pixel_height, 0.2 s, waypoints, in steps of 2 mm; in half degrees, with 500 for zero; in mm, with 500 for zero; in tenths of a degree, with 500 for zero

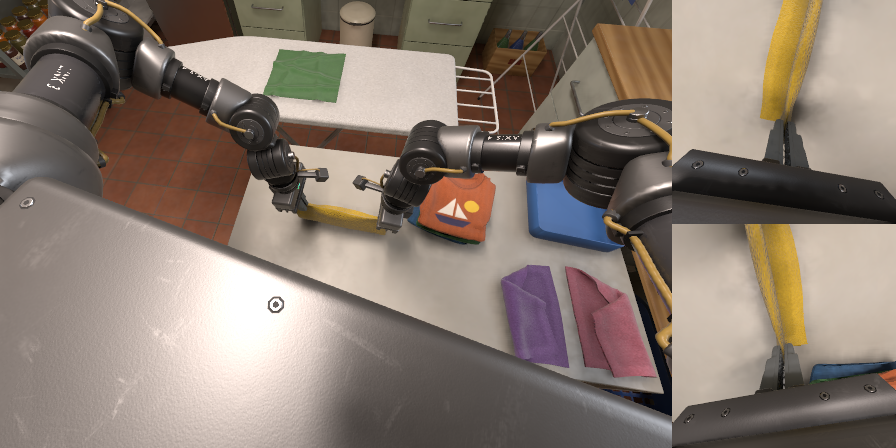R 117 658 332, -8 99 13, 21 -11 97, 4. L -87 660 377, 19 98 7, -21 11 -97, 4. Base. Camera 1529, 0 90 44, 100 0 0

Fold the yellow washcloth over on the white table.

R380226430505500499496 L301211429505500498496 B500500500
